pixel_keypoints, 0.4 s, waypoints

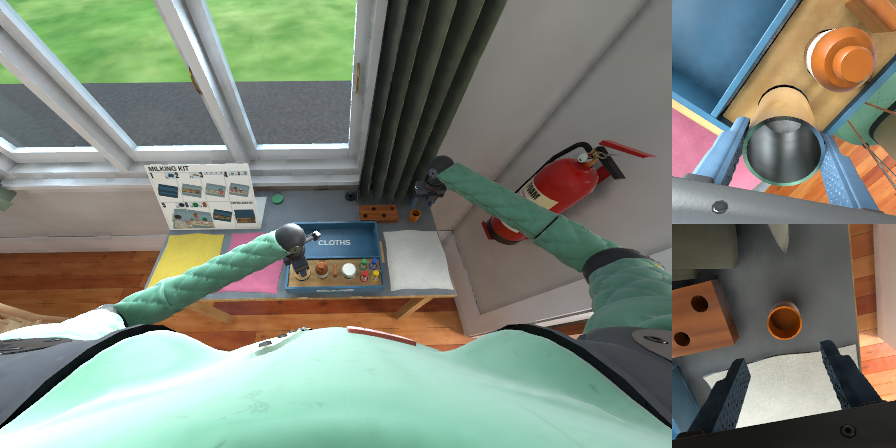R 368 -85 964, 0 53 85, 100 -1 1, 63. L -131 153 821, 0 54 84, 43 76 -48, 60. Base. Head 0 57. Camera 901, 0 -54 -84

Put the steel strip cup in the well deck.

R594441500 L459542511467575513461551506 B500500500 E500500
